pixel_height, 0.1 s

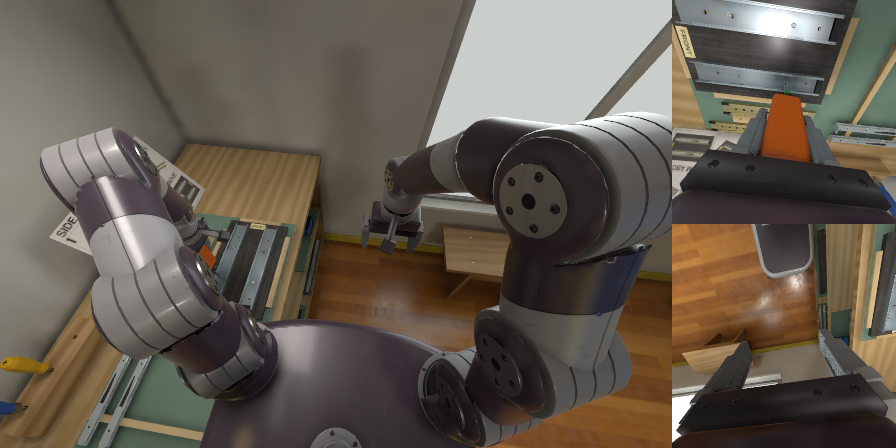R 119 555 320, 0 100 0, -99 0 15, 94. L -379 688 353, -14 99 3, -21 0 -98, 46. Base. Camera 888, 0 83 56, 100 0 0

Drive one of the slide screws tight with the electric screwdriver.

R386242332500500500500 L202257190501500499494 B500500500
